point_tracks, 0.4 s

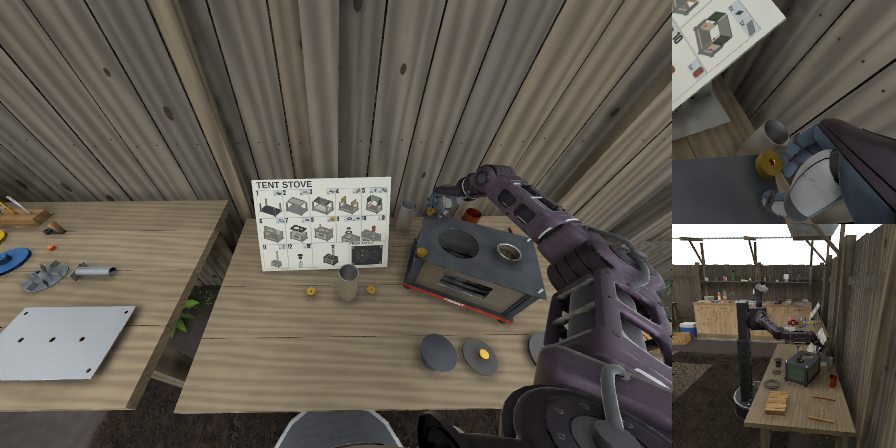R 313 -41 700, 0 70 72, -38 -66 64, 26, tips 13 20 104, 18 60 106, 3 57 105, -10 51 102, -23 52 92. Base. Head -12 46. Camera 1374, 0 -70 -72
0: (449.3, 177.5, 0.614)
1: (440.1, 214.6, 0.685)
2: (430.3, 205.5, 0.714)
3: (0.013, 0.020, 0.104)
4: (0.018, 0.060, 0.106)
5: (0.003, 0.057, 0.105)
6: (-0.010, 0.051, 0.102)
7: (-0.023, 0.052, 0.092)
base: (0.000, 0.000, 0.000)
head: (-0.202, 0.801)

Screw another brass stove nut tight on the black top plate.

0: (443.8, 175.4, 0.621)
1: (435.3, 212.2, 0.693)
2: (426.0, 203.5, 0.721)
3: (0.013, 0.021, 0.104)
4: (0.017, 0.058, 0.106)
6: (-0.010, 0.058, 0.102)
7: (-0.023, 0.060, 0.092)
